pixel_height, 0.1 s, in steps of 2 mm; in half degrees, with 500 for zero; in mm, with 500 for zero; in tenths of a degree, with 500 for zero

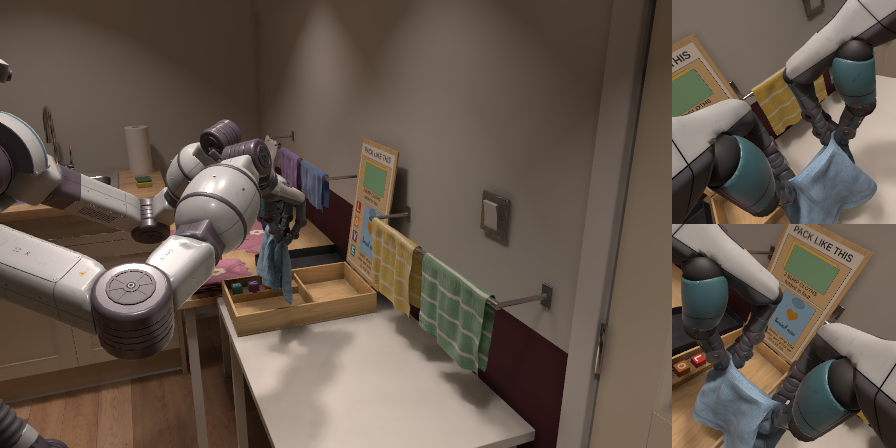R -136 455 1309, -8 99 15, 76 -4 65, 0, tips 22 45 153, 29 64 155, 5 62 154. L -173 452 1396, 5 99 -16, -100 5 -1, 0, tips 20 -44 154, 26 -65 155, 6 -64 154. Base. Camera 1543, 0 31 95, 100 1 0

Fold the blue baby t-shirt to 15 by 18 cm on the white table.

R282237544500500500500t503528489i500478490m501491495 L271225546500500500500t504470488i503523490m501510495 B500500500
